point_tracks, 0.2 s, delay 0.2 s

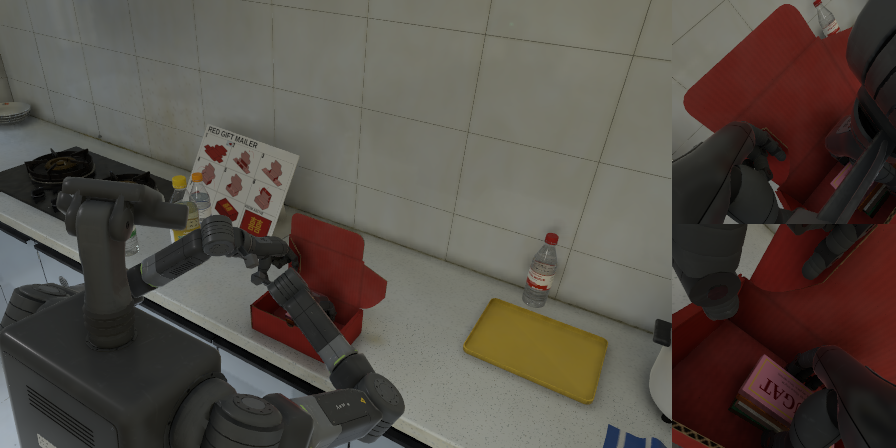R -68 257 1299, -4 86 51, 52 -42 74, 52, tips 15 12 124, 21 79 125, 4 79 125, -13 80 121, -28 76 109. L -133 128 1281, 17 76 63, -78 50 -39, 39, tips 15 -9 124, 15 -83 126, 6 -43 75, -10 -40 66, -21 -39 59. Base. Camera 1702, 4 -86 -51
0: (308.6, 287.9, 1.238)
1: (299.7, 334.4, 1.272)
2: (315.9, 317.9, 1.326)
3: (0.015, 0.012, 0.124)
4: (0.021, 0.079, 0.125)
5: (0.004, 0.079, 0.125)
6: (-0.013, 0.080, 0.121)
7: (-0.028, 0.076, 0.109)
10: (268.8, 238.7, 1.206)
11: (271.3, 281.3, 1.270)
12: (290.8, 268.5, 1.293)
13: (0.015, -0.009, 0.124)
14: (0.015, -0.083, 0.126)
15: (0.006, -0.043, 0.075)
16: (-0.010, -0.040, 0.066)
17: (-0.021, -0.039, 0.059)
base: (0.000, 0.000, 0.000)

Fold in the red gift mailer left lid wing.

0: (308.5, 289.6, 1.240)
1: (301.4, 334.4, 1.280)
2: (314.3, 321.4, 1.323)
3: (0.016, 0.036, 0.120)
4: (0.021, 0.066, 0.124)
5: (0.005, 0.073, 0.124)
6: (-0.013, 0.077, 0.121)
7: (-0.027, 0.076, 0.109)
10: (278.4, 236.4, 1.217)
11: (280.2, 278.5, 1.281)
12: (298.9, 265.1, 1.306)
13: (0.015, -0.010, 0.124)
14: (0.015, -0.085, 0.125)
15: (0.006, -0.044, 0.075)
